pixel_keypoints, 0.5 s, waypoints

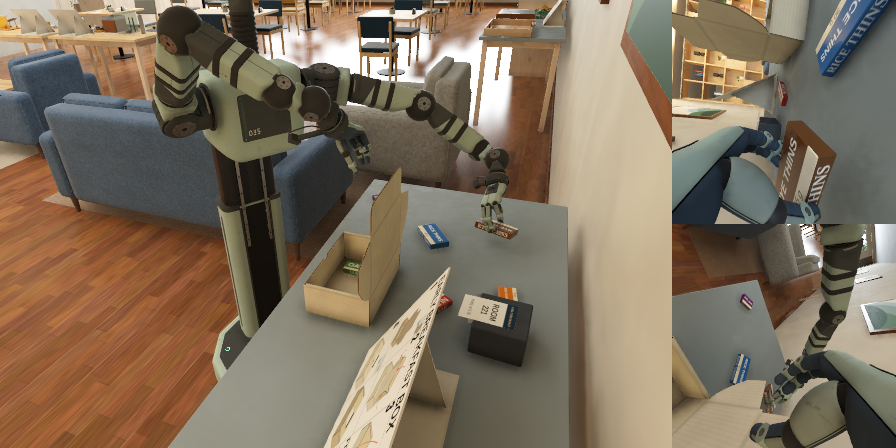R 55 -139 1075, 41 85 33, 39 -50 78, 43, tips 13 11 105, 20 67 105, 5 67 106, -8 34 55. L 452 5 1304, 29 96 4, 66 -23 72, 50, tips 13 -8 104, 20 -71 105, 5 -71 105, -9 -36 47. Base. Camera 761, -4 -85 -52

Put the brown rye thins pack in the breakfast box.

R502338500517419498528401503t500500500i500500500m500501500r500500500 L606400549606462519597452528t501481498i499509500m500509499r500500500 B500500500
